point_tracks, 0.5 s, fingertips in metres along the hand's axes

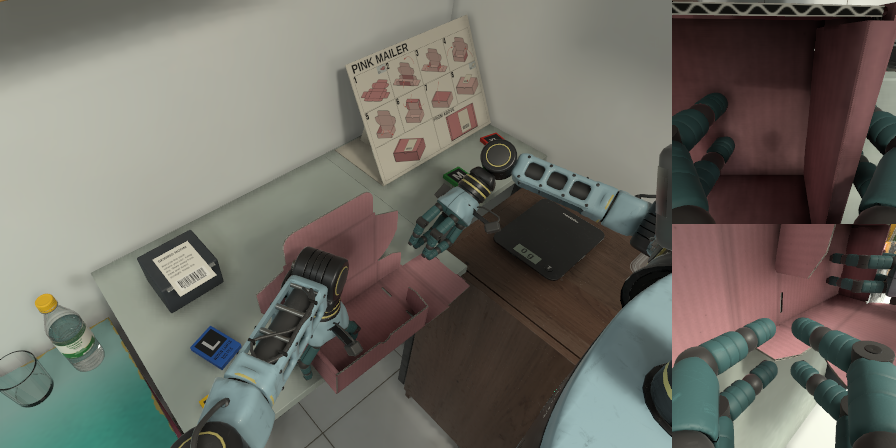R 173 45 940, -64 76 13, -46 -24 -86, 10, tips 19 -13 131, 19 13 131, -19 13 131, -19 -13 131. L -22 226 852, 0 70 72, -78 45 -44, 80, tips 19 49 131, 19 -47 132, -19 -47 131, -19 49 131. Base. Camera 1639, -1 -69 -72
0: (463.0, 199.1, 0.924)
1: (424.6, 247.0, 0.953)
2: (420.0, 244.0, 0.927)
3 thumb: (0.019, -0.013, 0.131)
4 index: (0.019, 0.013, 0.131)
5 middle: (-0.019, 0.013, 0.131)
6 ring: (-0.019, -0.013, 0.131)
10: (321.1, 311.3, 0.766)
11: (300.1, 365.2, 0.830)
12: (344.2, 333.6, 0.874)
13 thumb: (0.019, 0.049, 0.131)
14 index: (0.019, -0.047, 0.132)
15 middle: (-0.019, -0.047, 0.131)
16 ring: (-0.019, 0.049, 0.131)
base: (0.000, 0.000, 0.000)

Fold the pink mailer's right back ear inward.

0: (423.4, 199.8, 0.978)
1: (383.4, 240.2, 1.013)
2: (379.4, 238.6, 0.986)
6 ring: (-0.019, -0.013, 0.132)
10: (325.0, 314.8, 0.779)
11: (297.1, 371.4, 0.835)
12: (347.5, 336.6, 0.890)
14 index: (0.019, -0.064, 0.130)
15 middle: (-0.019, -0.044, 0.132)
